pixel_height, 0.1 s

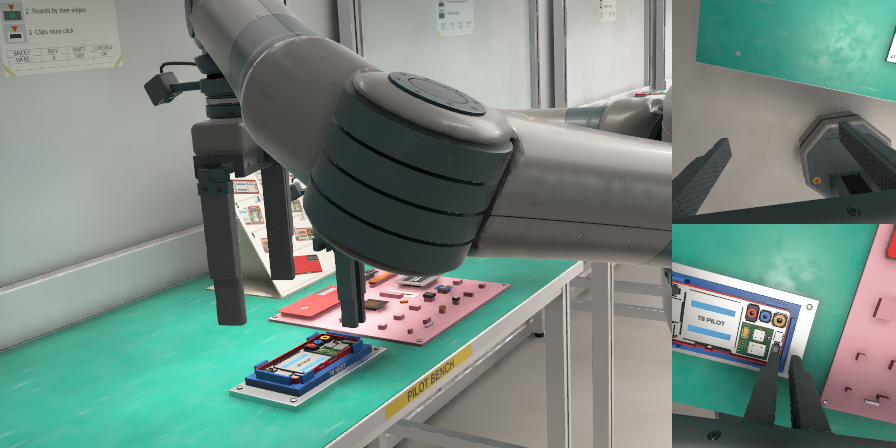R -4 418 1231, 0 100 0, 48 0 87, 13. L -91 230 782, 0 100 0, 27 0 96, 128. Camera 476, -2 22 98, 100 7 0

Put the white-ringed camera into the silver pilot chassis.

R369303066500476500509 L258287246500500500500
